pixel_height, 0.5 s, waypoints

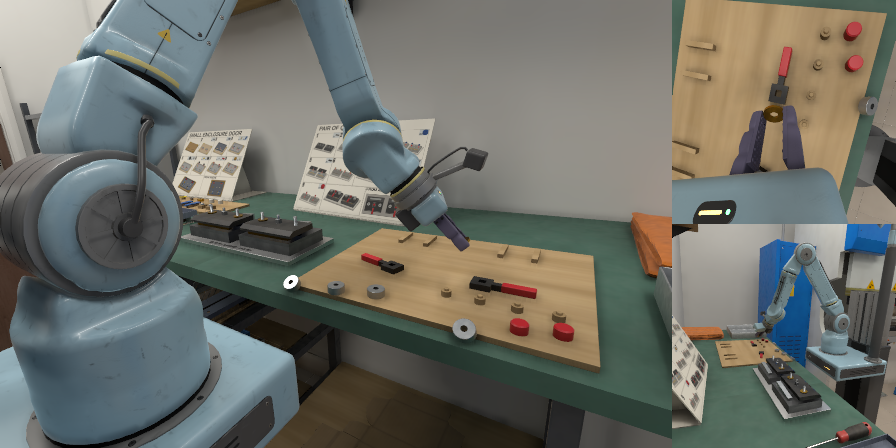R 173 177 491, 64 76 -12, -21 2 -98, 21. Base. Camera 267, -2 28 96, 100 6 0

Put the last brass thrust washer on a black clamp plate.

R427218116514532506496 B500500500
